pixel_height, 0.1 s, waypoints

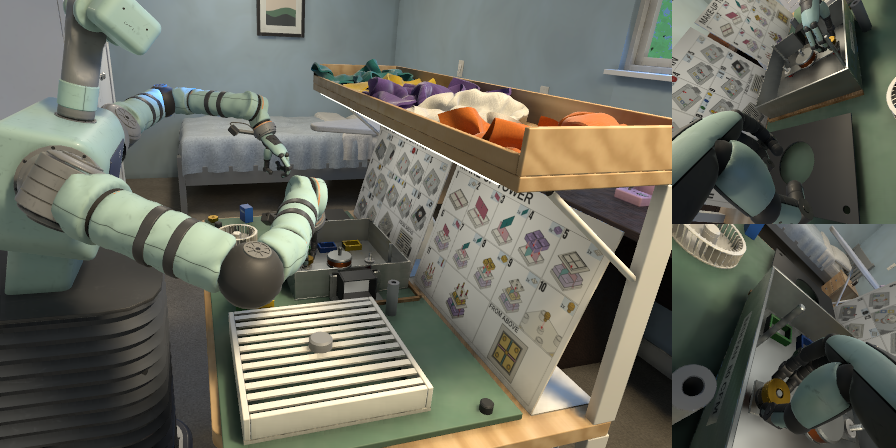R -45 470 960, 0 100 -1, 12 1 99, 20, tips 13 24 104, 19 57 105, 3 57 105. L -147 375 1271, 1 100 0, -82 0 57, 19, tips 14 -17 90, 14 -61 92, 5 -36 62. Base. Camera 521, 2 37 93, 100 -4 0

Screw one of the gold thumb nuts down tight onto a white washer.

R306258050501579500486t501512497i499492498m500496499 L276176145500500500501t499500500i501500500m500500500 B500500500
